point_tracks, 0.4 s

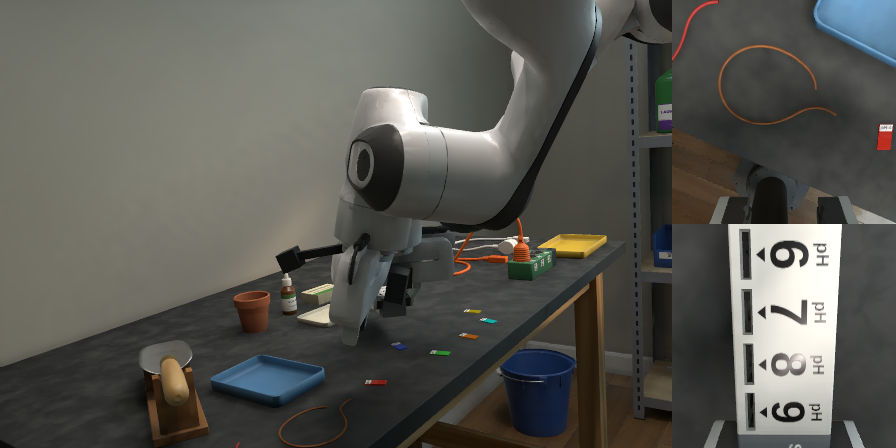R 94 127 1021, 1 94 35, 98 -8 17, 40. L 24 125 748, -15 97 21, 22 -17 96, 35. Camera 361, -9 -98 -15
0: (393.0, 231.9, 0.979)
1: (374.0, 300.7, 1.016)
2: (408.6, 297.1, 1.027)
10: (370.5, 230.8, 0.722)
11: (358.4, 318.1, 0.774)
12: (349.8, 333.2, 0.721)

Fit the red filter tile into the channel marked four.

0: (402.8, 220.3, 1.011)
1: (380.5, 289.2, 1.030)
2: (405.6, 287.4, 1.052)
10: (373.4, 247.7, 0.781)
11: (362.0, 327.8, 0.833)
12: (354.3, 342.4, 0.780)
